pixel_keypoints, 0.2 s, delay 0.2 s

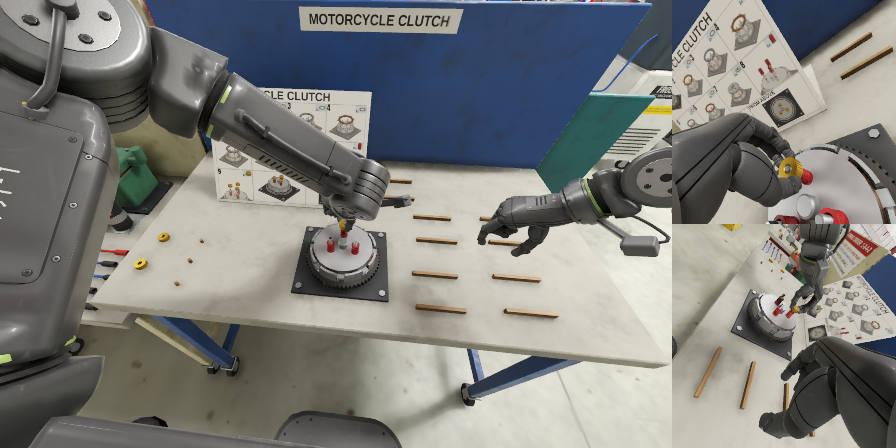R 287 38 442, 0 66 75, -90 -33 29, 27, tips 13 12 105, 12 66 105, 5 37 62, -8 34 55, -18 33 50. L 20 -2 544, -1 67 75, 26 72 -64, 16, tips 13 -26 104, 20 -54 105, 5 -54 104, -8 -36 47, -18 -35 43. Base. Camera 508, 0 -67 -75

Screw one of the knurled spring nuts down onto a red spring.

R702454502677538499645523503t500500500i500500500m499500500r501500500l500499500 L508432502504502513510493491t503478491i498511496m500511495r500500500l500500500 B500500500
